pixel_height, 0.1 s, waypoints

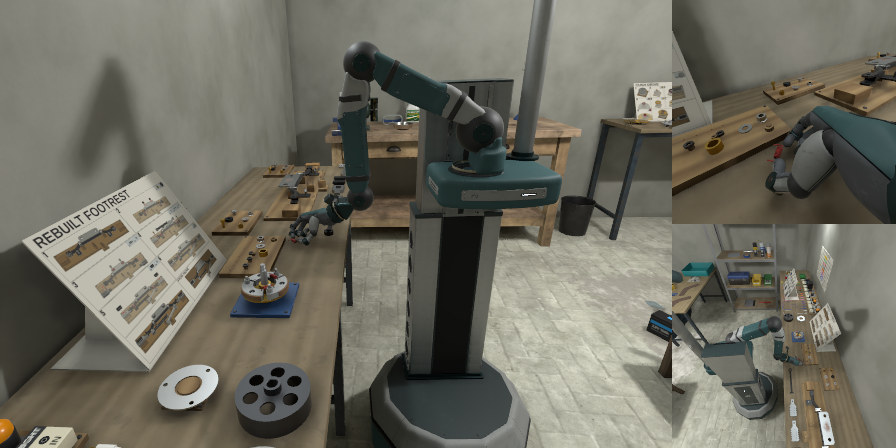R -142 493 1044, -59 68 -45, -60 1 80, 13, tips 17 27 106, 17 66 108, 6 44 67. Base. Camera 508, -2 39 92, 100 4 0

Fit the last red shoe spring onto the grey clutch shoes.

R294238026500500500497t500502499i501496498m500500500 B500500500
